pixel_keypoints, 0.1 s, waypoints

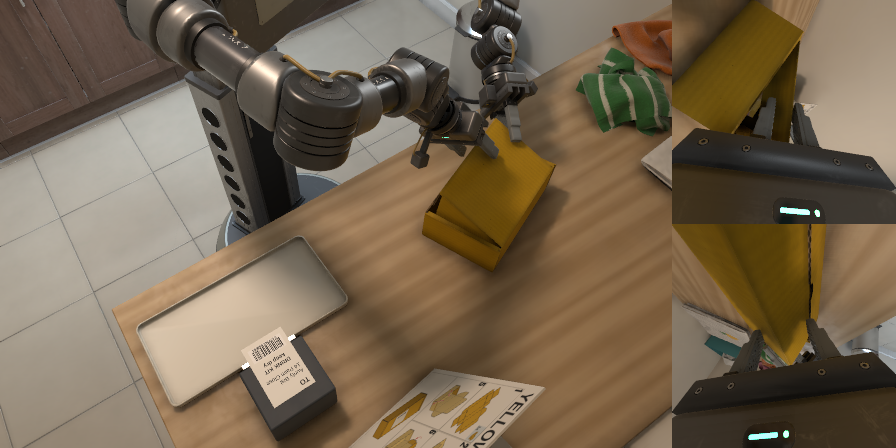R 271 -142 1088, 62 34 70, -70 -15 69, 60. L 346 -167 1116, 7 95 -30, 24 -31 -92, 24. Base. Camera 1825, -5 -55 -83

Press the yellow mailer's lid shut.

R608346501655391503622388499 L663294499677367502668380497 B500500500
